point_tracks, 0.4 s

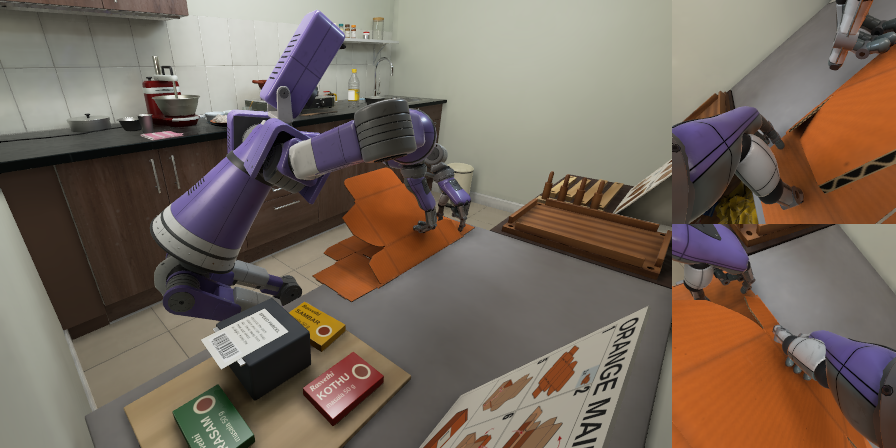R 198 -10 963, -41 70 58, 78 60 -18, 0, tips 64 95 79, 23 81 105, 5 83 110, -13 78 106. L 360 -2 1080, 1 90 43, -57 -35 74, 40, tips 15 -8 124, 15 -83 125, 6 -44 74, -10 -40 65. Base. Camera 1238, 0 -90 -43
0: (430.2, 186.5, 0.893)
1: (402.9, 217.3, 0.964)
2: (408.8, 221.6, 0.961)
3: (0.064, 0.095, 0.079)
4: (0.023, 0.081, 0.105)
5: (0.005, 0.083, 0.110)
6: (-0.013, 0.078, 0.106)
10: (455.3, 186.1, 1.029)
11: (442.2, 219.2, 1.103)
12: (457.9, 225.8, 1.058)
13: (0.015, -0.008, 0.124)
14: (0.015, -0.083, 0.125)
15: (0.006, -0.044, 0.074)
16: (-0.010, -0.040, 0.065)
base: (0.000, 0.000, 0.000)

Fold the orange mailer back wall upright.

0: (435.1, 199.8, 0.894)
1: (407.6, 229.6, 0.966)
2: (413.5, 233.9, 0.962)
3: (0.065, 0.095, 0.079)
5: (0.004, 0.086, 0.112)
10: (454.6, 191.0, 1.036)
11: (440.5, 223.0, 1.113)
12: (457.9, 230.7, 1.063)
13: (0.015, -0.004, 0.124)
14: (0.015, -0.090, 0.125)
15: (0.006, -0.044, 0.073)
